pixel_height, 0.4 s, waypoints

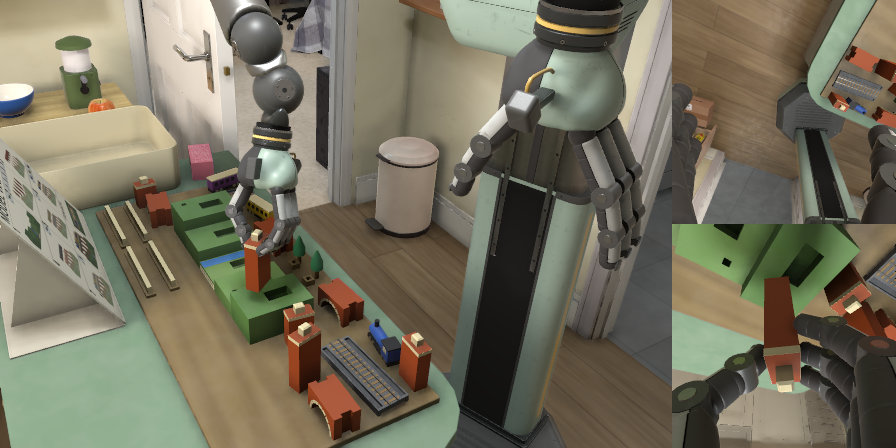R -107 562 849, -12 92 -38, 93 -3 -37, 17, tips 0 -18 144, 23 16 147, 0 16 146, -23 17 146. L 182 285 491, 0 100 0, -76 0 65, 126, tips 0 76 145, 23 -74 147, 0 -74 147, -23 -74 147. Base. Camera 729, 1 53 85, 100 -2 0

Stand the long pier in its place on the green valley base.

R257227165499552499486t500521491i500487495m500488496r500487495 L537207444500500500500 B500500500
